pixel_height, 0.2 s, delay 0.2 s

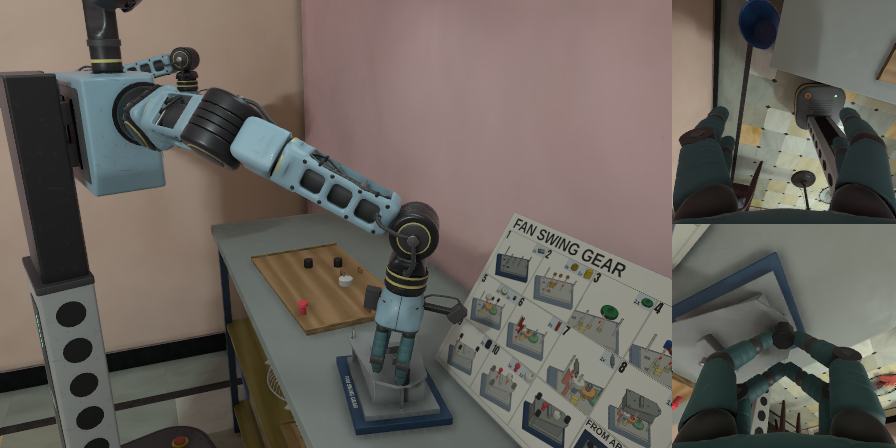R 74 462 714, -13 99 3, -24 0 -97, 15, tips 19 -16 130, 19 15 131, -19 6 127, -19 -4 126. L -429 257 1627, 0 100 0, 57 0 -82, 112, tips 19 66 131, 19 -66 131, -19 -66 131, -19 66 131. Base. Camera 555, 0 31 95, 100 1 0

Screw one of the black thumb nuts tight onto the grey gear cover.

R390365094500512501485t500530483i500456467m500470476r500529476 L191136298500500500500 B500500500
